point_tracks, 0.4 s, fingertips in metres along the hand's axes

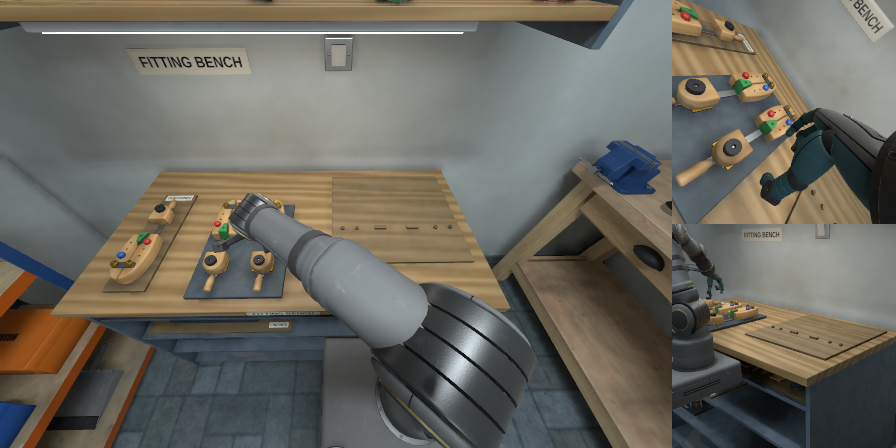R -177 36 581, -2 65 76, -30 -73 61, 40, tips 13 3 98, 12 75 98, 5 36 62. Base. Head 0 49. Camera 626, 0 -65 -76
0: (252.2, 203.3, 0.490)
1: (265.8, 246.9, 0.562)
2: (263.2, 228.4, 0.599)
3 thumb: (0.013, 0.003, 0.098)
4 index: (0.012, 0.075, 0.098)
5 middle: (0.005, 0.036, 0.062)
base: (0.000, 0.000, 0.000)
head: (0.001, 0.862)

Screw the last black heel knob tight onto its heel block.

0: (276.9, 198.2, 0.480)
1: (288.4, 243.3, 0.553)
2: (284.3, 225.1, 0.590)
3 thumb: (0.013, 0.003, 0.097)
